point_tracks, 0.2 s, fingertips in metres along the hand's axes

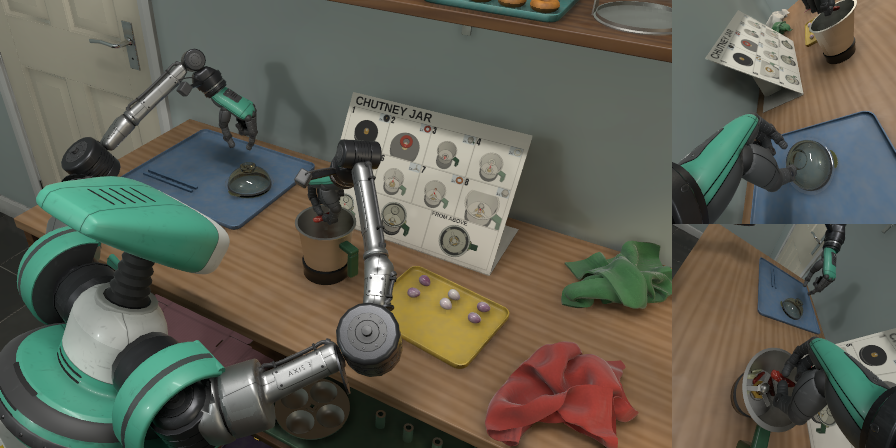R -25 -11 1290, 1 81 59, -51 -50 70, 1, tips 17 34 107, 19 55 108, 7 45 63, -11 43 57, -22 42 51. L -232 -194 1554, -1 82 58, -98 -14 17, 16, tips 15 -25 124, 15 -68 125, 6 -44 74, -10 -40 66, -21 -39 60. Base. Camera 878, 0 -81 -58
0: (321.5, 166.4, 1.220)
1: (325.3, 220.3, 1.283)
2: (320.1, 215.1, 1.297)
3 thumb: (0.017, 0.034, 0.107)
4 index: (0.019, 0.055, 0.108)
5 middle: (0.007, 0.045, 0.063)
6 ring: (-0.011, 0.043, 0.057)
7 little: (-0.022, 0.042, 0.051)
10: (235.5, 97.0, 1.485)
11: (232.4, 142.1, 1.557)
12: (246.4, 143.8, 1.551)
13 thumb: (0.015, -0.025, 0.124)
14 index: (0.015, -0.068, 0.125)
15 middle: (0.006, -0.044, 0.074)
16 ring: (-0.010, -0.040, 0.066)
17 little: (-0.021, -0.039, 0.060)
base: (0.000, 0.000, 0.000)

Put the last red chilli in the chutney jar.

0: (321.6, 169.1, 1.223)
1: (325.3, 222.6, 1.286)
2: (320.4, 217.6, 1.300)
3 thumb: (0.018, 0.040, 0.104)
4 index: (0.020, 0.049, 0.105)
5 middle: (0.007, 0.045, 0.064)
6 ring: (-0.010, 0.043, 0.057)
10: (235.5, 97.0, 1.485)
11: (232.4, 142.2, 1.558)
12: (246.4, 143.8, 1.551)
